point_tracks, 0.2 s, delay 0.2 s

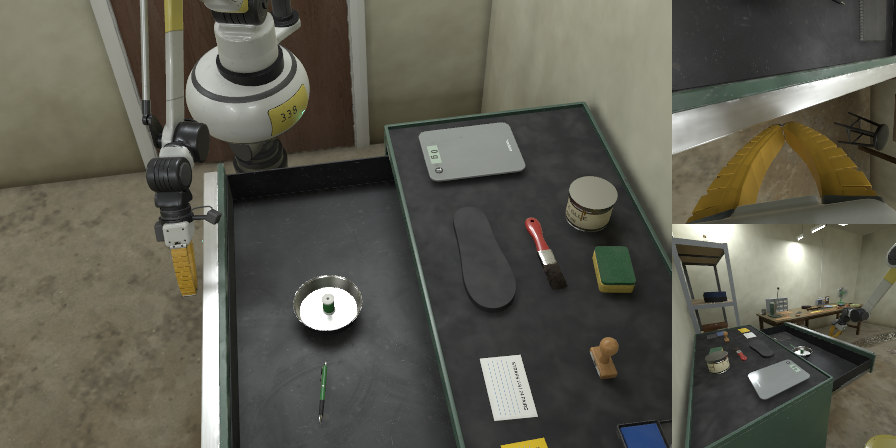R -310 145 1636, 10 94 31, 7 31 -95, 0. Camera 2082, -6 -68 -74
0: (179.8, 238.4, 1.599)
1: (189.7, 289.5, 1.646)
2: (188.7, 293.2, 1.627)

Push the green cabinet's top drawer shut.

0: (182.3, 238.6, 1.599)
1: (192.1, 289.5, 1.647)
2: (191.1, 293.2, 1.628)
